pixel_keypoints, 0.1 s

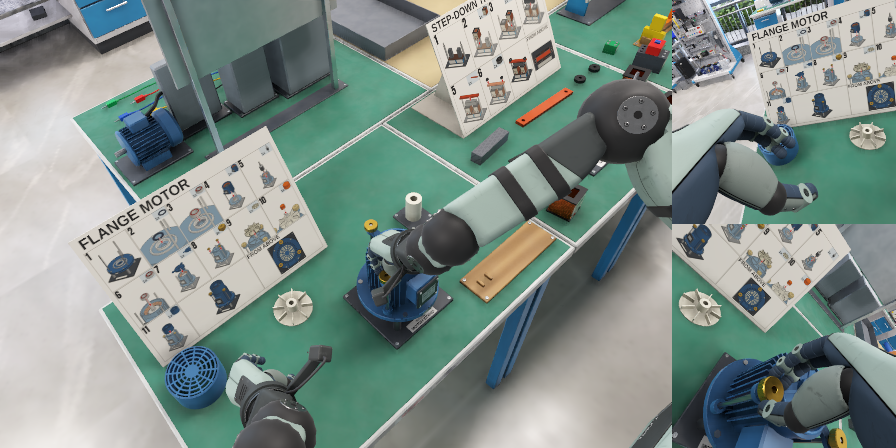R 86 85 849, 9 63 77, -48 -65 59, 19, tips 10 23 104, 20 55 105, 5 53 105, -9 35 47. L -89 211 714, 29 17 94, 91 26 -33, 38, tips 13 -14 104, 20 -65 106, 5 -65 106, -8 -34 56. Base. Camera 902, -10 -63 -77

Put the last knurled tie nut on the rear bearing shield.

R546507501554583503542563499t501502500i500502500m500501500r500499501 L397734502453728502421709500t500500500i500500500m500500500r500500500 B500500500
